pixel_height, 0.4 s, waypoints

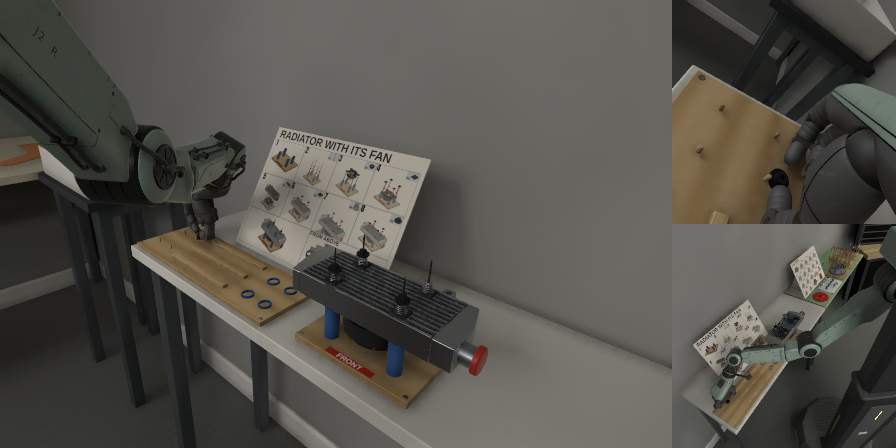R -313 443 937, 0 100 0, -63 0 78, 13, tips 23 34 129, 23 79 131, 8 52 89, -13 48 79. Base. Camera 445, 1 39 92, 100 -4 0

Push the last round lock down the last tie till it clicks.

R201237000500500500499t499501499i500498500m500500500r500500500 B500500500
